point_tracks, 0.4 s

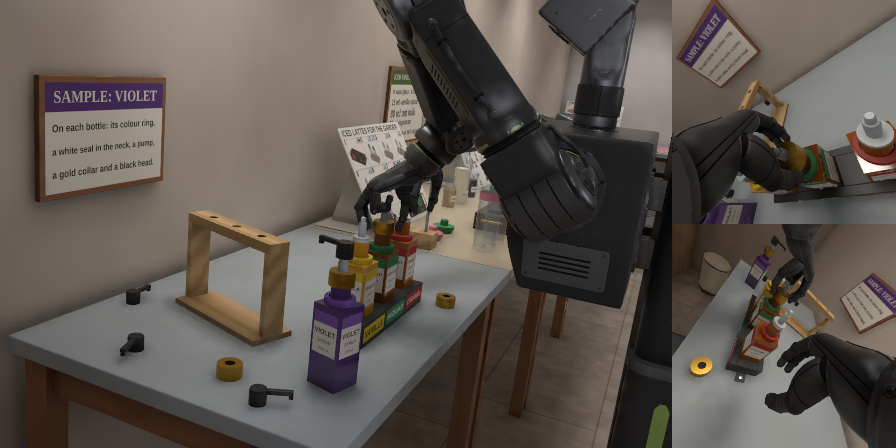R 170 -33 1360, -10 97 24, -77 8 -63, 37, tips 13 15 104, 20 64 105, 5 64 105, -9 34 56, -18 33 50. L 81 0 1183, -8 97 24, 99 10 -7, 41, tips 13 -13 104, 20 -66 105, 5 -66 105, -8 -34 52, -18 -33 47. Base. Camera 1249, 9 -97 -24
0: (428.3, 146.3, 1.331)
1: (430.2, 205.4, 1.378)
2: (410.5, 207.3, 1.342)
3: (0.013, 0.015, 0.104)
4: (0.020, 0.064, 0.105)
5: (0.005, 0.064, 0.105)
6: (-0.009, 0.034, 0.056)
7: (-0.018, 0.033, 0.050)
10: (389.0, 154.0, 1.154)
11: (399.7, 224.6, 1.181)
12: (364.6, 221.1, 1.185)
13: (0.013, -0.013, 0.104)
14: (0.020, -0.066, 0.105)
15: (0.005, -0.066, 0.105)
16: (-0.008, -0.034, 0.052)
17: (-0.018, -0.033, 0.047)
base: (0.000, 0.000, 0.000)

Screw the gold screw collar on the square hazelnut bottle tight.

0: (428.4, 146.3, 1.331)
1: (430.3, 205.3, 1.378)
2: (410.6, 207.2, 1.342)
10: (390.1, 153.9, 1.154)
11: (391.2, 221.0, 1.201)
12: (373.7, 224.5, 1.164)
13: (0.013, -0.019, 0.104)
14: (0.020, -0.061, 0.105)
15: (0.005, -0.061, 0.105)
16: (-0.008, -0.034, 0.055)
17: (-0.017, -0.033, 0.051)
